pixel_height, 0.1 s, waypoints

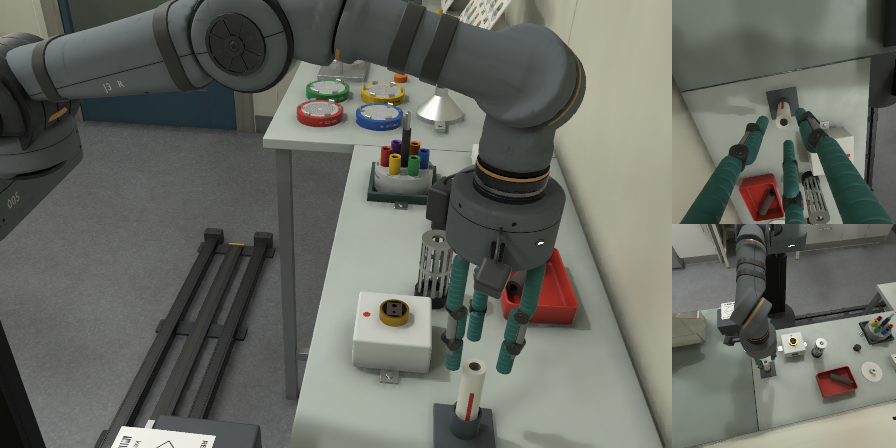R 157 480 501, -1 100 0, -90 0 -43, 46. Base. Camera 613, 1 54 84, 100 -1 0

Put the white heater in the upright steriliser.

R476357121499502500500 B500500500
